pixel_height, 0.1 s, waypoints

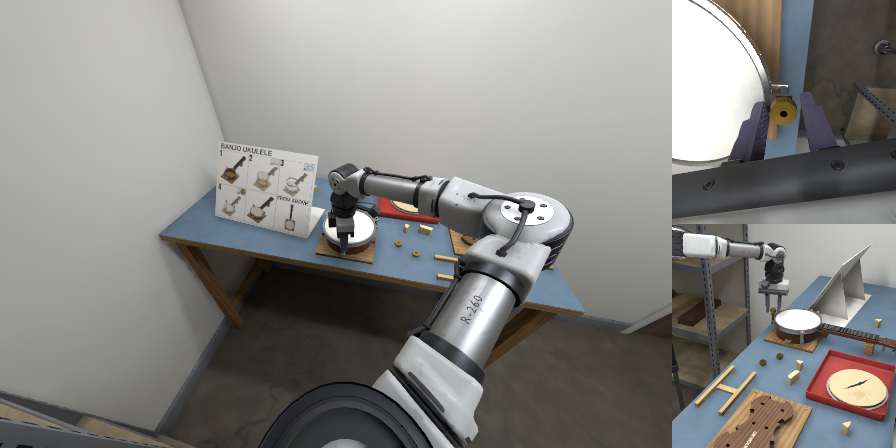R 24 509 491, 1 100 -1, 6 -1 -100, 32. Base. Camera 599, 0 66 75, 100 0 0

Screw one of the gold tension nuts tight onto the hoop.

R343241091500412502500 B500500500
